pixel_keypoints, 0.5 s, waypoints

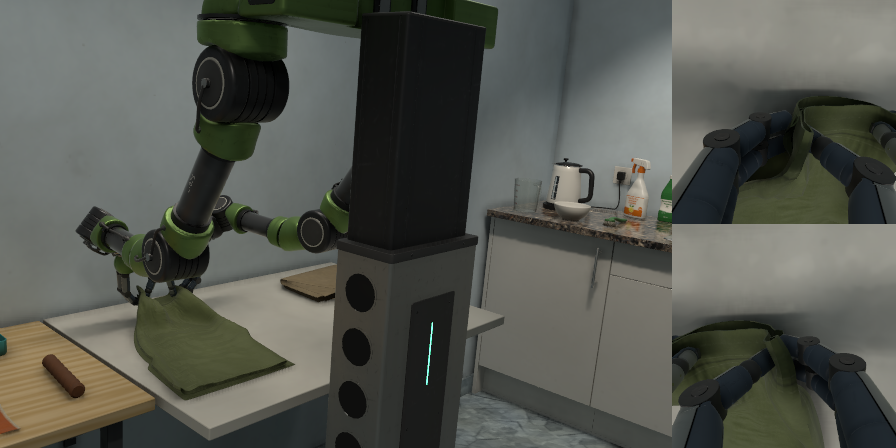R -411 175 1757, -30 95 11, 64 11 76, 2, tips 0 -14 145, 12 3 147, -12 7 146. L -490 187 1673, 0 90 43, 70 -31 64, 3, tips 0 18 145, 12 -2 147, -12 -2 146. Base. Camera 605, 6 -98 -20

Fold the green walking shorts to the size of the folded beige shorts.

R368511474347571485351572482t500531482i500477486m500478488 L309523472312580481306583484t500469484i500525485m500521488 B500500500
